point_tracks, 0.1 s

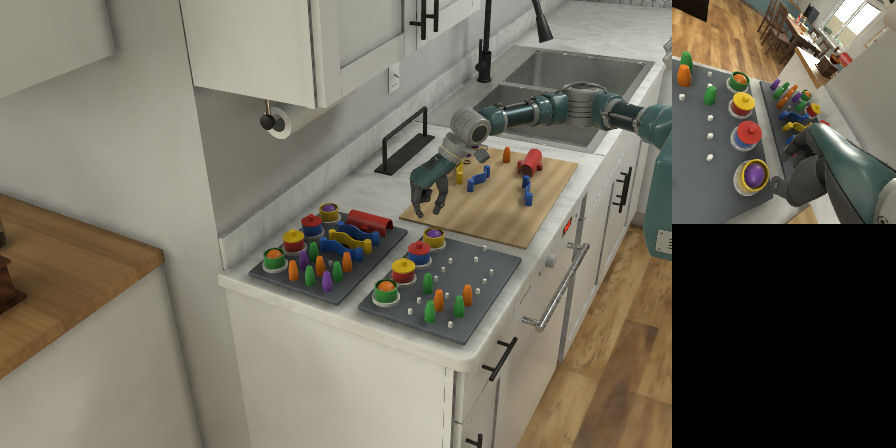R 220 -30 1670, 4 85 52, -96 19 -23, 12, tips 15 28 124, 15 67 125, 7 43 71, -10 41 63, -22 40 57. Base. Camera 955, -5 -85 -52
0: (428.7, 165.0, 1.608)
1: (433.6, 209.0, 1.674)
2: (421.0, 211.5, 1.666)
3: (0.015, 0.028, 0.124)
4: (0.015, 0.067, 0.125)
5: (0.007, 0.043, 0.071)
6: (-0.010, 0.041, 0.063)
7: (-0.022, 0.040, 0.057)
base: (0.000, 0.000, 0.000)

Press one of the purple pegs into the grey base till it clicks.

0: (433.7, 155.4, 1.652)
1: (439.0, 198.9, 1.717)
2: (425.9, 200.4, 1.713)
4: (0.015, 0.066, 0.125)
5: (0.006, 0.043, 0.073)
6: (-0.010, 0.041, 0.065)
7: (-0.022, 0.040, 0.058)
